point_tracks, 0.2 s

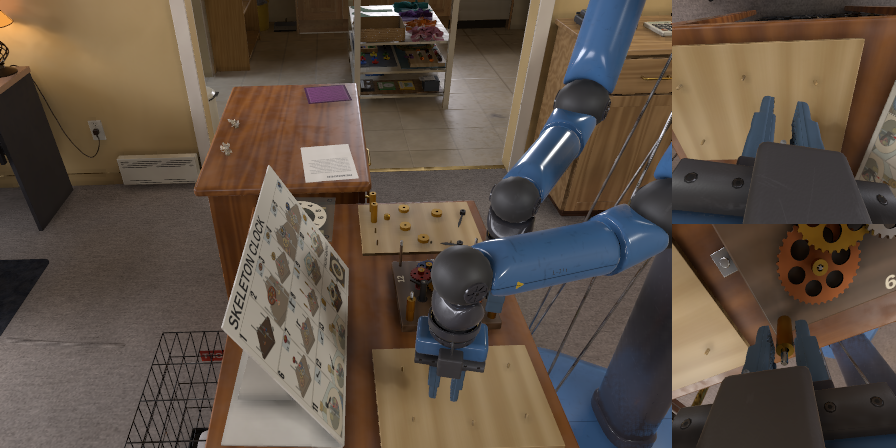R 295 142 978, 2 81 58, 22 -57 79, 23. L 162 246 787, 2 81 58, -98 -10 18, 20. Base. Camera 752, -2 -81 -58
0: (503.5, 248.5, 0.908)
1: (493.1, 306.9, 0.961)
2: (492.7, 291.1, 0.995)
10: (451.6, 331.0, 0.717)
11: (429.5, 384.4, 0.790)
12: (456.6, 388.6, 0.783)
base: (0.000, 0.000, 0.000)

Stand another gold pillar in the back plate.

0: (503.5, 248.1, 0.907)
1: (493.1, 307.8, 0.957)
2: (492.7, 289.7, 0.996)
10: (451.5, 331.0, 0.717)
11: (429.4, 384.4, 0.790)
12: (456.5, 388.6, 0.783)
